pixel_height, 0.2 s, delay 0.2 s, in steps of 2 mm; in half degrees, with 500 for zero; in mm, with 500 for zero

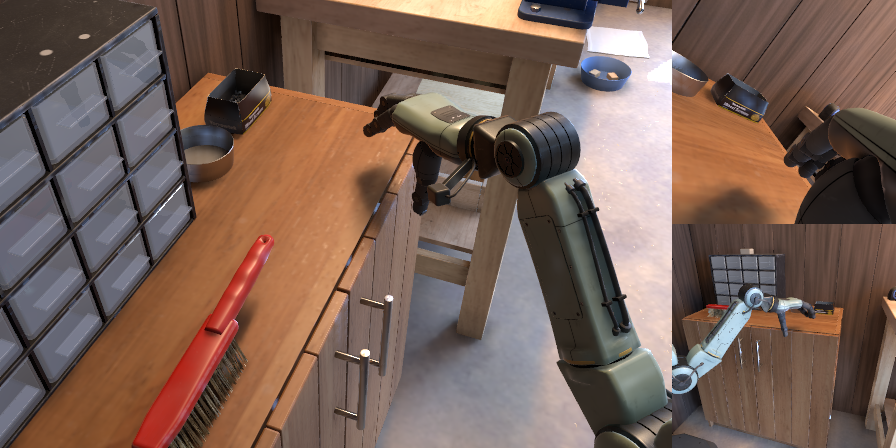R 90 564 738, -23 90 38, -46 -44 77, 115, tips 20 -11 148, 27 124 150, 5 124 150, -17 124 146. Camera 1398, 0 68 74, 100 -1 0

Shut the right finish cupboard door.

R432137446500500500500t500500500i500500500m500500500r500500500
